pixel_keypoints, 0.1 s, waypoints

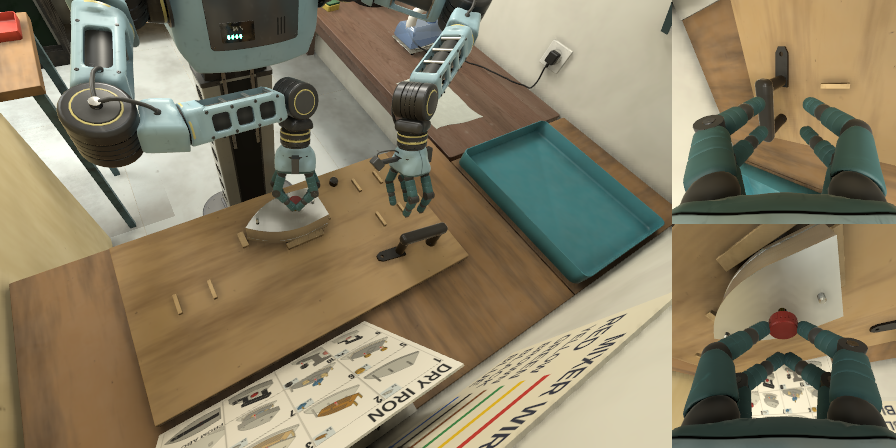R -89 -47 733, -6 84 53, 99 0 12, 25, tips 19 -21 130, 19 20 130, -19 6 126, -19 -6 126. L 158 -46 742, 5 84 54, -38 -49 78, 38, tips 19 27 131, 19 -27 131, -19 -27 131, -19 27 131. Base. Camera 1507, 13 -54 -83

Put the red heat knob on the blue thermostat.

R459393508452470509465470507t500516494i500475489m500491495r500509495 L573392500561459503578478496t500500500i500500500m500500500r500500500 B500500500
